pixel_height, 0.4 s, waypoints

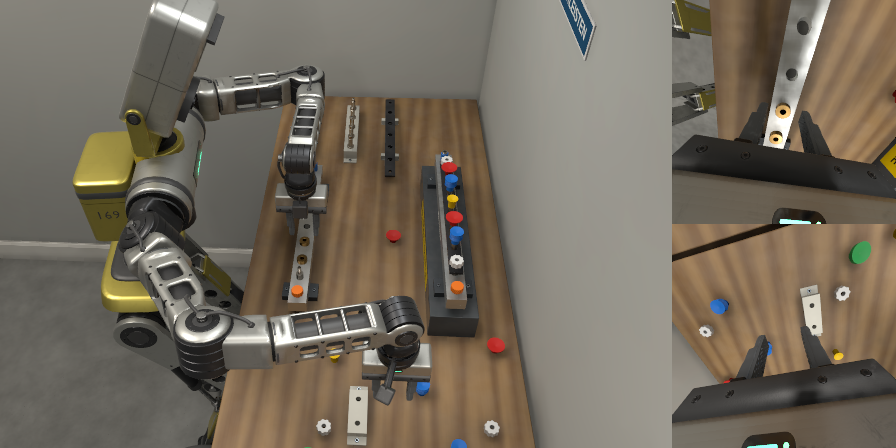R 84 981 561, 0 100 1, -100 0 6, 46. L -90 1030 1007, 0 100 0, 100 0 -6, 44. Base. Camera 1113, -1 71 70, 100 2 0

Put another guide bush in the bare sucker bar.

R392390132 L304197109500500500500 B499500500
